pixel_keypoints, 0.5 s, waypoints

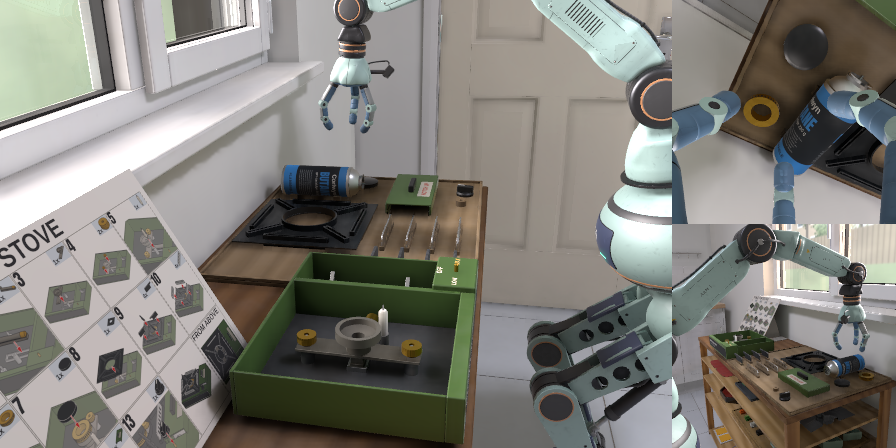R 30 -231 1504, -4 92 38, -22 36 -90, 74, tips 0 -45 147, 39 22 147, -39 23 147. Base. Camera 497, -3 -93 -37

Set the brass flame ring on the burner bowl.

R496272507498344504490357509t500500500i500500500m500500500 B500500500
